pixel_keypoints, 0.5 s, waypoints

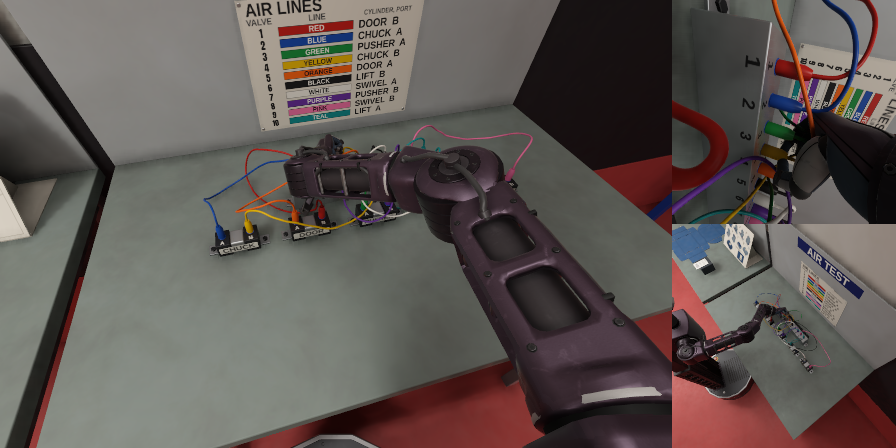R 23 -138 704, 73 0 69, -50 -68 53, 1, tips 11 28 90, 16 45 92, 6 38 53, -8 36 47, -18 35 43. Base. Head 0 50. Camera 535, 0 -64 -76

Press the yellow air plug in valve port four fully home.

R466392500512408500508402496t507523484i506477480r500500500l500500500 B499499500 E501500
